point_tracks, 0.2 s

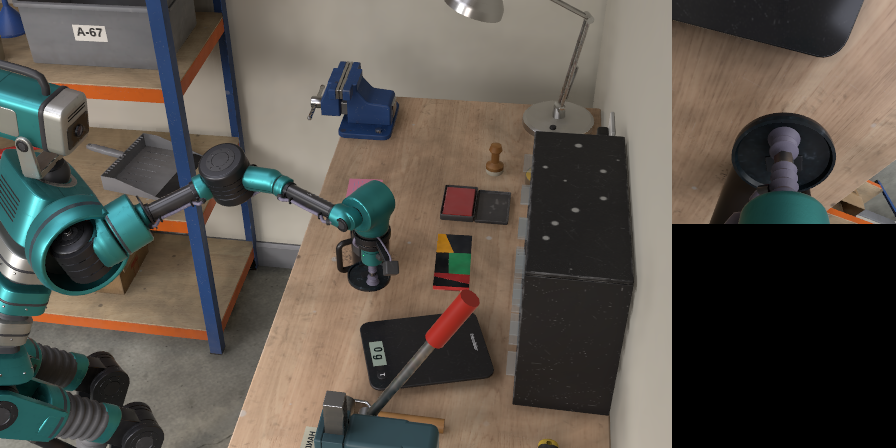R 69 109 1793, 4 79 62, -83 37 -41, 0. Camera 2134, -5 -79 -61
0: (370.7, 231.0, 1.719)
1: (376.3, 278.8, 1.797)
2: (367.6, 283.0, 1.789)

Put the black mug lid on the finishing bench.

0: (370.5, 245.5, 1.739)
1: (376.2, 292.3, 1.816)
2: (367.6, 296.5, 1.808)
